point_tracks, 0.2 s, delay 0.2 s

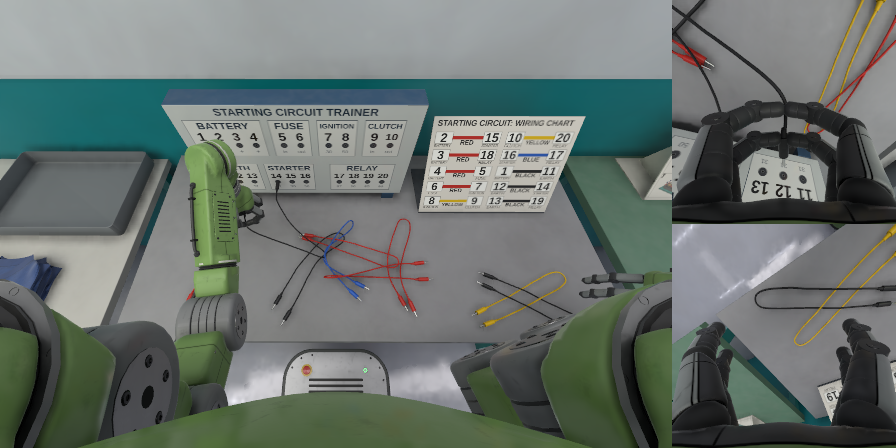R 645 177 615, 3 44 90, -87 -42 24, 126, tips 18 -74 147, 18 74 147, -18 74 147, -18 -74 147. L -253 -12 774, -2 44 90, -96 26 -14, 0, tips 19 6 131, 18 -7 131, -18 -10 129, -18 10 129. Base. Head 0 60. Camera 1601, 0 -50 -87
0: (681.7, 290.0, 0.508)
1: (660.7, 318.6, 0.598)
2: (587.2, 286.4, 0.633)
3: (0.018, -0.074, 0.147)
4: (0.018, 0.074, 0.147)
5: (-0.018, 0.074, 0.147)
6: (-0.018, -0.074, 0.147)
10: (231.5, 196.2, 0.666)
11: (241.6, 219.7, 0.773)
12: (248.7, 217.8, 0.775)
13: (0.019, 0.006, 0.131)
14: (0.018, -0.007, 0.131)
15: (-0.018, -0.010, 0.129)
16: (-0.018, 0.010, 0.129)
base: (0.000, 0.000, 0.000)
head: (0.001, 1.047)

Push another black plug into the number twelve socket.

0: (682.1, 290.5, 0.507)
1: (661.0, 319.1, 0.597)
2: (587.4, 286.8, 0.632)
10: (217.8, 188.0, 0.714)
11: (230.1, 209.4, 0.823)
12: (236.8, 209.3, 0.823)
13: (0.019, -0.011, 0.116)
14: (0.018, 0.020, 0.108)
15: (-0.018, 0.016, 0.109)
16: (-0.018, -0.016, 0.109)
